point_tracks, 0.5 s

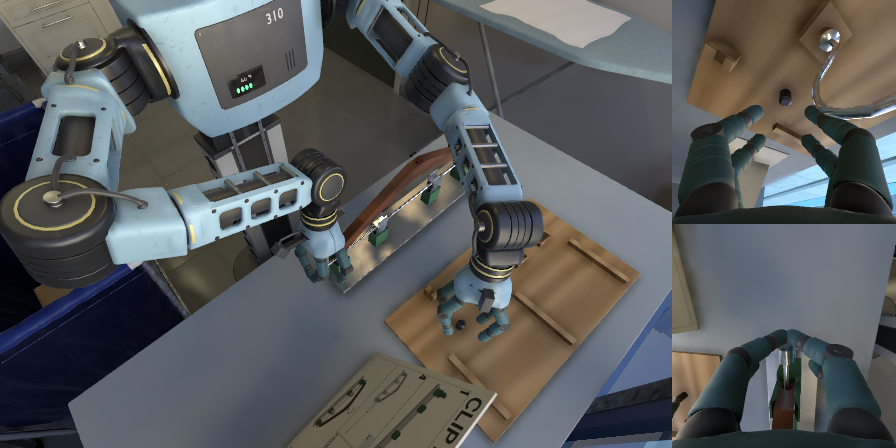R -28 90 675, 0 73 69, -64 -53 56, 0, tips 19 -2 131, 19 8 131, -19 36 131, -19 -37 131. L 229 175 623, -3 79 62, 98 16 -15, 42, tips 19 29 131, 19 -29 131, -19 -29 131, -19 28 131. Base. Camera 682, -4 -56 -83
0: (318.4, 224.8, 0.593)
1: (323.4, 273.3, 0.669)
2: (317.0, 267.0, 0.681)
3: (0.019, -0.002, 0.131)
4: (0.019, 0.008, 0.131)
5: (-0.019, 0.036, 0.131)
6: (-0.019, -0.037, 0.131)
10: (484.8, 274.8, 0.549)
11: (483.1, 325.5, 0.618)
12: (446.9, 318.6, 0.627)
13: (0.019, 0.029, 0.131)
14: (0.019, -0.029, 0.131)
15: (-0.019, -0.029, 0.131)
16: (-0.019, 0.028, 0.131)
base: (0.000, 0.000, 0.000)

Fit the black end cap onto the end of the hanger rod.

0: (318.3, 224.8, 0.592)
1: (323.4, 273.3, 0.669)
2: (317.0, 267.0, 0.681)
3: (0.019, 0.008, 0.125)
4: (0.019, -0.009, 0.122)
5: (-0.019, 0.037, 0.131)
10: (481.6, 283.4, 0.565)
11: (476.2, 331.1, 0.636)
12: (449.2, 325.8, 0.643)
13: (0.019, 0.021, 0.131)
14: (0.019, -0.021, 0.131)
15: (-0.019, -0.019, 0.131)
16: (-0.019, 0.019, 0.131)
